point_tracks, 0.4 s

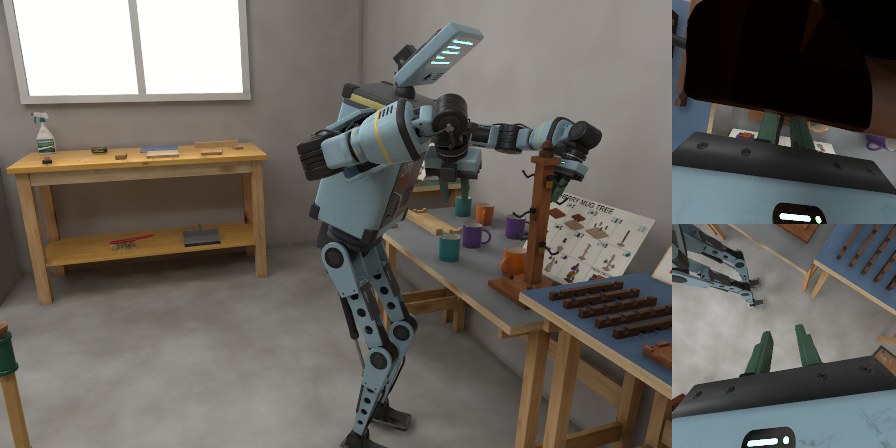R 269 -61 1142, 20 73 65, 90 13 -42, 32. L 666 -83 1567, -43 89 14, -31 -29 91, 17. Base. Camera 706, 0 -96 -29
0: (451.4, 152.1, 1.065)
1: (442.8, 194.8, 1.154)
2: (465.9, 197.3, 1.131)
10: (569.7, 160.7, 1.551)
11: (546.5, 194.6, 1.584)
12: (554.8, 197.5, 1.550)
base: (0.000, 0.000, 0.000)

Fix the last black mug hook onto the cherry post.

0: (451.5, 152.2, 1.065)
1: (442.8, 194.9, 1.153)
2: (465.9, 197.4, 1.131)
10: (569.3, 168.3, 1.558)
11: (548.1, 202.6, 1.584)
12: (552.6, 204.2, 1.566)
